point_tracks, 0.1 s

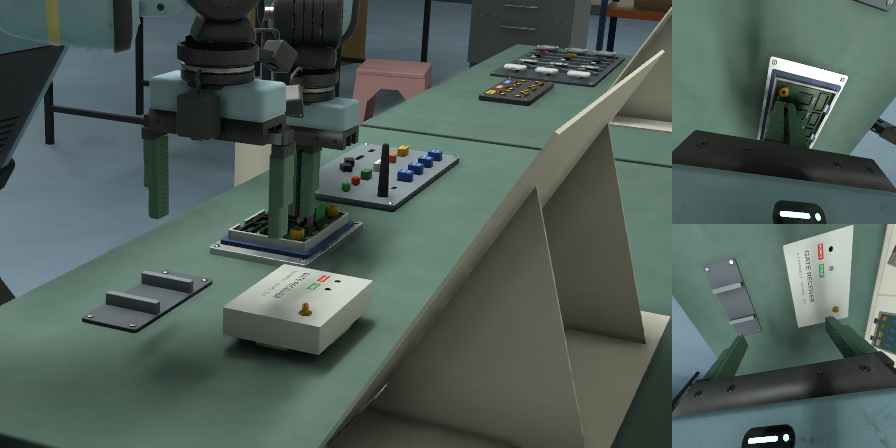R -106 -9 1003, -4 95 30, 92 15 -35, 109. L -39 -22 1246, -4 96 29, -93 -15 35, 4. Base. Camera 412, 5 -95 -30
0: (217.0, 79.6, 0.967)
1: (153.6, 202.4, 1.026)
2: (281.7, 223.2, 0.980)
10: (304.2, 97.0, 1.211)
11: (290.5, 202.1, 1.250)
12: (310.1, 205.2, 1.242)
base: (0.000, 0.000, 0.000)

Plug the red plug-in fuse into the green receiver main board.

0: (217.3, 79.5, 0.967)
1: (153.8, 202.4, 1.026)
2: (281.9, 223.1, 0.980)
10: (304.3, 98.7, 1.212)
11: (292.1, 203.8, 1.251)
12: (308.6, 206.4, 1.244)
